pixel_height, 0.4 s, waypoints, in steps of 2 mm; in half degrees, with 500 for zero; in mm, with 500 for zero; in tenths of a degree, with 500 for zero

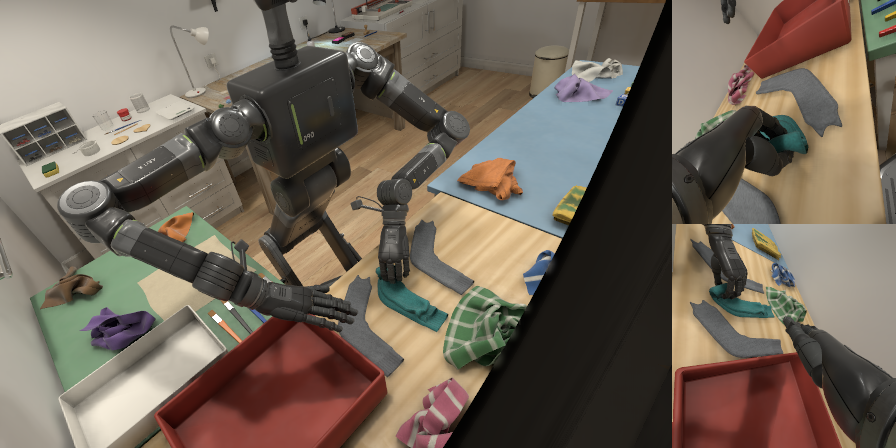R -178 661 482, 5 100 0, 100 -5 6, 28, tips 56 104 74, 26 141 100, 4 153 102, -17 145 97, -40 123 85. L 10 796 710, -2 100 -7, 20 7 98, 7, tips 15 -38 122, 21 -60 124, 4 -60 124, -13 -57 122, -28 -59 109. Base. Camera 1619, -11 64 76, 99 17 0

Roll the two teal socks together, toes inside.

R305322479500500500501t501500500i500503496m500500500 L388274413533497493493t501492497i500505498m500502499r500500500 B500500500
